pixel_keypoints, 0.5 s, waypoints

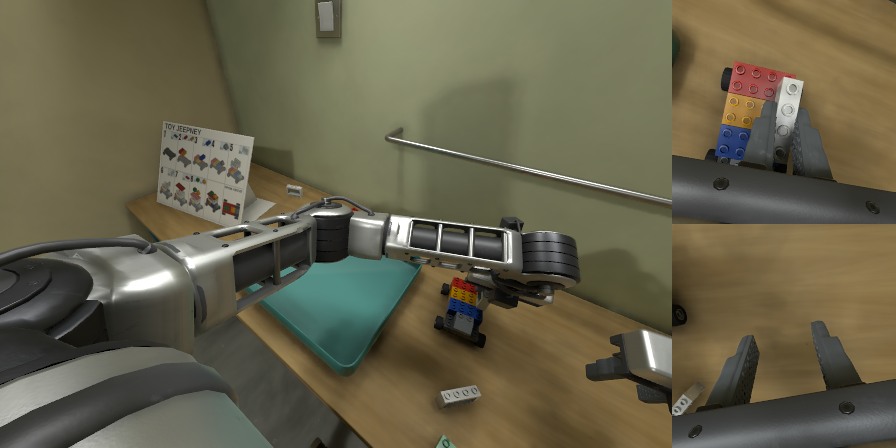R 403 224 330, 13 61 79, 89 29 -36, 46. L 309 133 477, 23 42 88, 89 28 -37, 14. Base. Head 35 38. Camera 1245, 0 -79 -62

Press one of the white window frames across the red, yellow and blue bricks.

R870723501 L672582511653602514642597504 B500500500
